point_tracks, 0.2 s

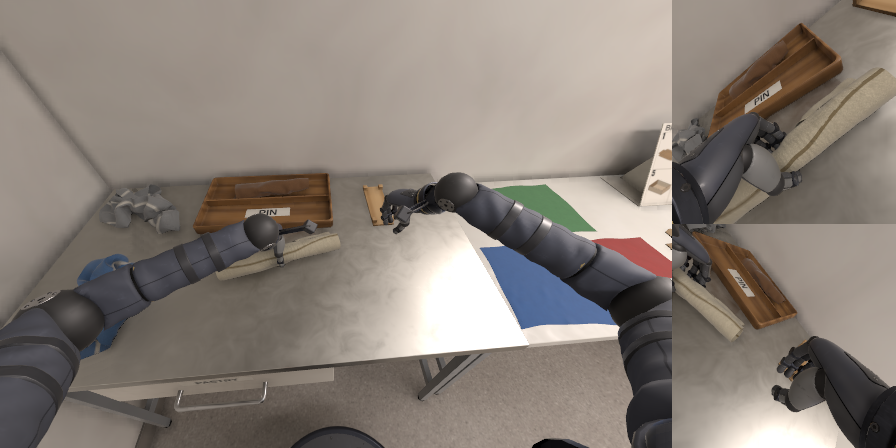R 146 2 678, -4 64 77, -50 -68 54, 20, tips 15 29 124, 21 64 126, 4 65 125, -13 65 122, -27 67 109. L -159 84 731, 0 72 69, 22 68 -70, 37, tips 18 -14 125, 22 -67 126, 4 -64 126, -13 -62 122, -28 -59 110. Base. Head -6 46. Camera 1481, 0 -70 -72
0: (402.0, 189.6, 0.586)
1: (395.8, 229.0, 0.667)
2: (386.4, 218.6, 0.688)
3: (0.015, 0.029, 0.124)
4: (0.021, 0.064, 0.126)
5: (0.004, 0.065, 0.125)
6: (-0.013, 0.065, 0.122)
7: (-0.027, 0.067, 0.109)
10: (271.2, 221.8, 0.648)
11: (279.3, 260.5, 0.711)
12: (277.9, 245.3, 0.751)
13: (0.018, -0.014, 0.125)
14: (0.022, -0.067, 0.126)
15: (0.004, -0.064, 0.126)
16: (-0.013, -0.062, 0.122)
17: (-0.028, -0.059, 0.110)
base: (0.000, 0.000, 0.000)
head: (-0.099, 0.801)

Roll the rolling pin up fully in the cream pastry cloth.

0: (402.2, 189.8, 0.585)
1: (395.9, 229.2, 0.666)
2: (386.5, 218.7, 0.688)
4: (0.021, 0.065, 0.125)
7: (-0.028, 0.067, 0.109)
10: (269.3, 214.6, 0.633)
11: (277.3, 253.1, 0.700)
12: (276.7, 241.9, 0.730)
13: (0.018, -0.050, 0.115)
14: (0.020, -0.046, 0.119)
15: (0.004, -0.051, 0.121)
16: (-0.012, -0.057, 0.120)
17: (-0.028, -0.058, 0.110)
head: (-0.100, 0.803)
